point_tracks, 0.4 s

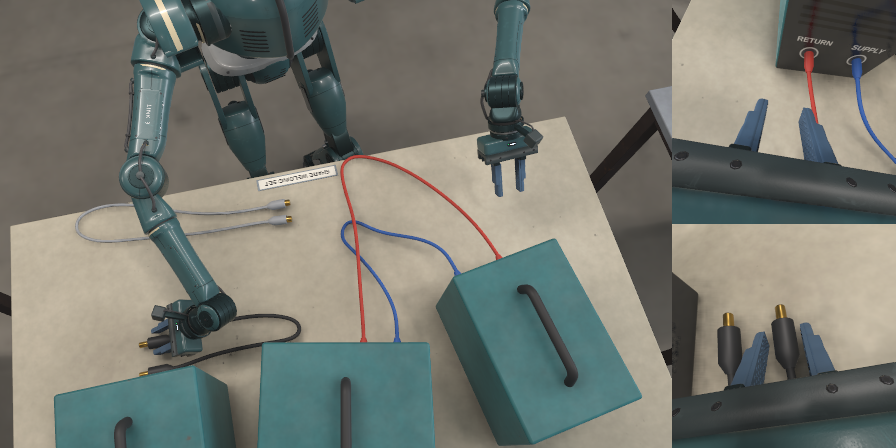R -387 255 1300, -72 38 57, -21 -91 35, 36. L 367 -77 1258, 18 87 46, -97 24 -7, 36. Base. Camera 1323, -2 -36 -93
0: (190.1, 323.8, 1.231)
1: (159.4, 352.3, 1.290)
2: (156.8, 327.0, 1.309)
10: (505.4, 133.3, 1.204)
11: (495.8, 189.7, 1.256)
12: (520.9, 183.5, 1.260)
base: (0.000, 0.000, 0.000)

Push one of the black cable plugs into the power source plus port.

0: (189.8, 324.4, 1.237)
1: (159.3, 352.8, 1.295)
2: (156.7, 327.6, 1.315)
10: (505.3, 133.3, 1.204)
11: (495.7, 189.7, 1.256)
12: (520.8, 183.4, 1.260)
